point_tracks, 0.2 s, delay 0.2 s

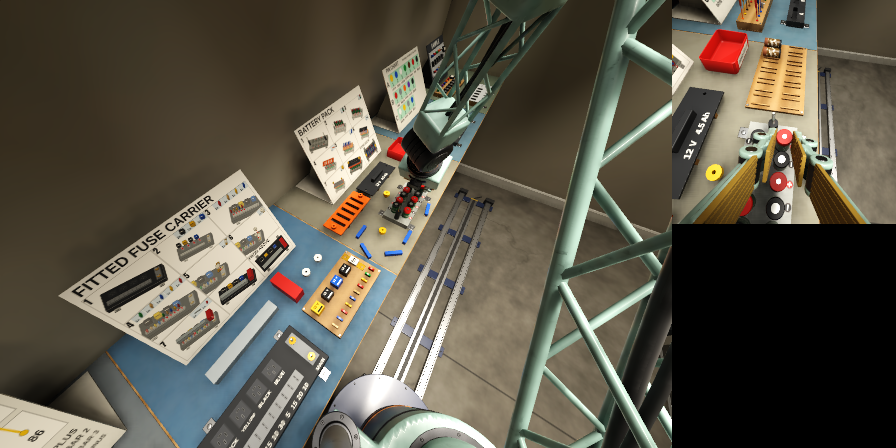R 318 -144 830, 33 10 94, 83 45 -34, 25. Base. Camera 1513, 0 -60 -80
0: (421.9, 174.4, 0.718)
1: (415.1, 181.8, 0.838)
2: (426.6, 186.5, 0.823)
base: (0.000, 0.000, 0.000)

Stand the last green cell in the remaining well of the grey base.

0: (421.3, 175.9, 0.723)
1: (415.7, 183.5, 0.842)
2: (425.1, 187.3, 0.829)
